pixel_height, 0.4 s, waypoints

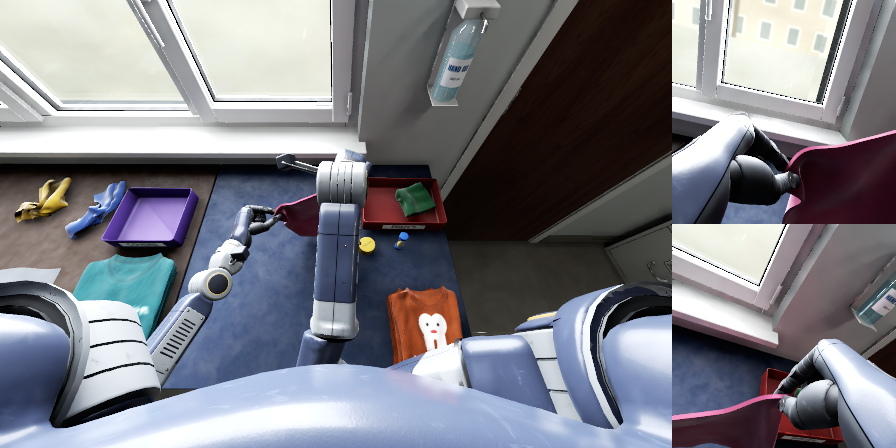R 9 454 372, -10 97 20, 30 -16 94, 0, tips 9 46 122, 17 51 125, 6 45 63, -10 43 56, -22 42 51. L -162 557 345, 66 52 54, 41 36 -84, 0, tips 17 -40 125, 16 -53 126, 6 -45 63, -10 -43 56, -22 -42 51. Base. Head 0 60. Camera 777, 0 87 50, 100 0 0

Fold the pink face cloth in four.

R336190311500489508501t512537477i510458470m500500501r500500500l500500500 L263213240486515513501t504455472i510543471m500500500r500501500l501501501 B500500500
